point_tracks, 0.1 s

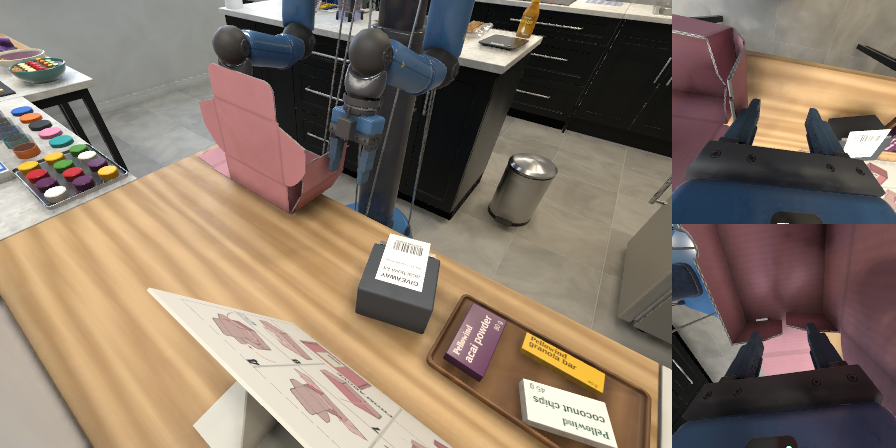R -230 -219 834, -2 74 67, -59 54 -61, 62. L 26 -111 671, -15 83 53, 78 43 -46, 64. Base. Camera 1293, 2 -74 -68
0: (239.1, 93.1, 0.753)
1: (258.8, 133.9, 0.859)
2: (235.3, 145.5, 0.809)
10: (358.0, 112.4, 0.607)
11: (363.4, 177.6, 0.652)
12: (331.9, 163.3, 0.690)
base: (0.000, 0.000, 0.000)

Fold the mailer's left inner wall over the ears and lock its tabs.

0: (239.6, 96.7, 0.759)
1: (259.2, 136.4, 0.865)
2: (235.9, 148.4, 0.816)
10: (341.9, 107.9, 0.609)
11: (346.2, 173.8, 0.649)
12: (315.4, 159.6, 0.687)
